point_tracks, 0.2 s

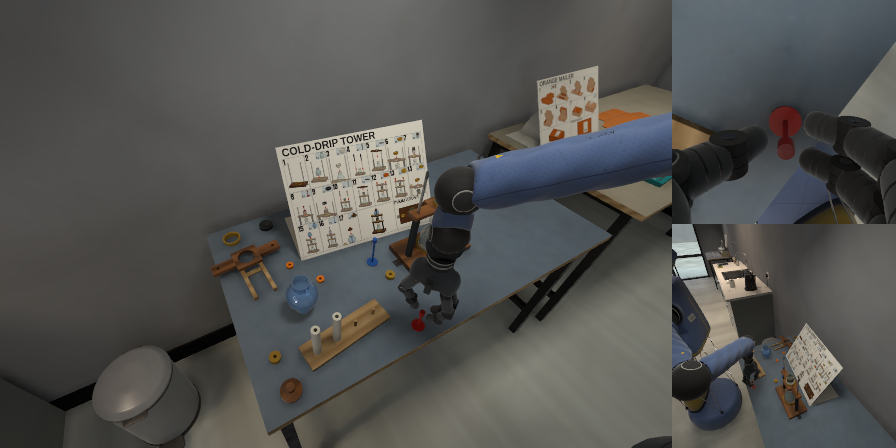R 224 213 787, 1 73 68, 84 36 -40, 25, tips 0 -24 176, 15 24 177, -15 23 177. Base. Head -10 43. Camera 775, 0 -73 -69
0: (432.6, 277.8, 0.705)
1: (414.4, 302.3, 0.796)
2: (431.2, 310.6, 0.778)
3: (0.000, -0.024, 0.176)
4: (0.015, 0.024, 0.177)
5: (-0.015, 0.023, 0.177)
base: (0.000, 0.000, 0.000)
head: (-0.178, 0.752)

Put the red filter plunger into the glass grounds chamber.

0: (432.3, 277.8, 0.705)
1: (415.8, 303.1, 0.794)
2: (429.0, 309.7, 0.780)
3: (0.000, -0.017, 0.174)
4: (0.015, 0.018, 0.176)
5: (-0.015, 0.018, 0.176)
